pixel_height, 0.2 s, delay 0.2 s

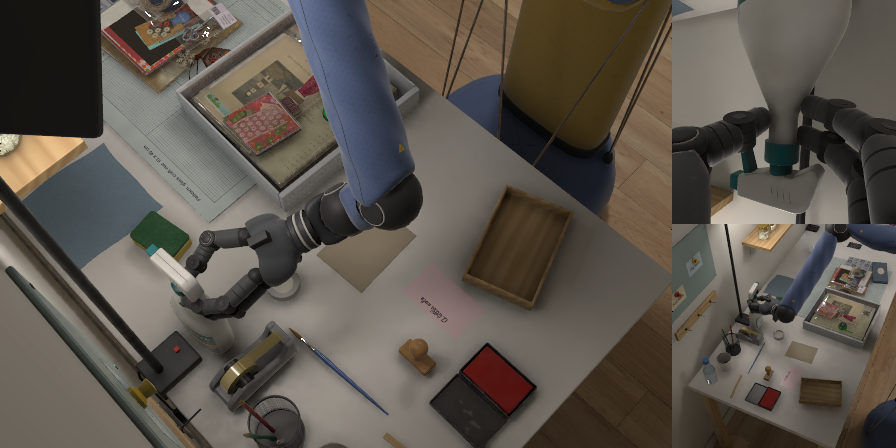R -261 1114 443, -89 34 -31, 33 0 -94, 23, tips 0 -23 176, 15 23 177, -15 22 178. Camera 1317, -4 90 44, 100 4 0

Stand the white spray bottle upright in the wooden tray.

R191279230500500500486t500529486i500476491m500477490
